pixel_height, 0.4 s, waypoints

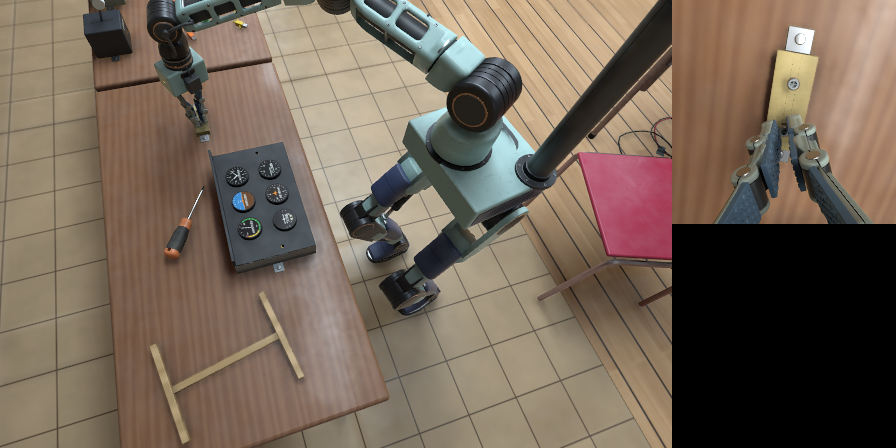R -313 831 732, 0 100 0, 74 0 68, 10. Base. Camera 874, 5 89 46, 100 -6 0

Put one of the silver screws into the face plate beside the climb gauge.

R197115048500500500490
